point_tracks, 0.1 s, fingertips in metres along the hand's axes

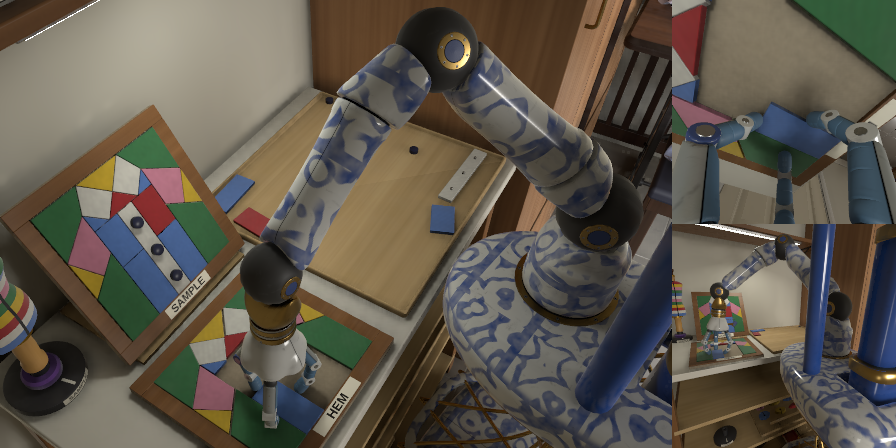R -88 250 883, -4 76 65, 84 38 -39, 57, tips 0 -36 146, 32 19 146, -31 19 146. Base. Camera 845, -1 -68 -73
0: (272.8, 341.8, 0.806)
1: (254.1, 381.3, 0.899)
2: (296.0, 407.1, 0.868)
3 thumb: (0.000, -0.036, 0.146)
4 index: (0.032, 0.019, 0.146)
5 middle: (-0.031, 0.019, 0.146)
base: (0.000, 0.000, 0.000)

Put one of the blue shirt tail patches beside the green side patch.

0: (272.1, 339.8, 0.802)
1: (254.1, 378.5, 0.896)
2: (295.6, 404.2, 0.867)
3 thumb: (0.000, -0.034, 0.146)
